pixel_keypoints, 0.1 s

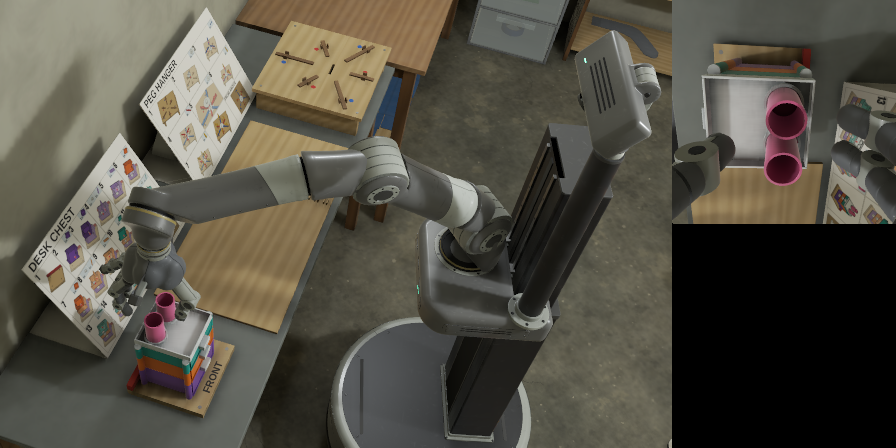R -351 156 1568, -14 64 76, -95 -31 8, 75, tips 0 -50 175, 30 48 178, 0 48 178, -30 124 157. Base. Camera 1608, 9 -63 -77

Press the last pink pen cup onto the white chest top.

R327556485353624486305599487t500500500i500501500m500500500r500501500 B500500500
